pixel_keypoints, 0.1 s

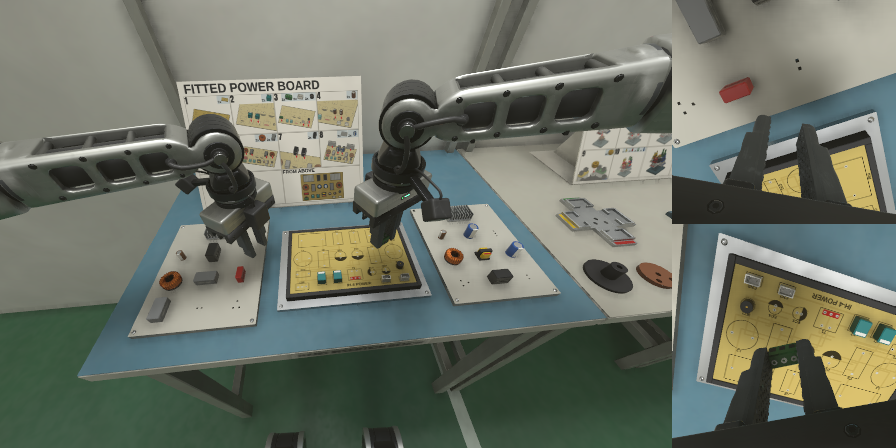R 83 21 425, 0 70 72, -81 43 -41, 22. L -156 41 467, 1 70 72, 47 -64 61, 23. Base. Head -2 46. Camera 430, 0 -70 -72

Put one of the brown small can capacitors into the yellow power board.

R522452485522530475512536501 L365457514396517513383542508 B500500500
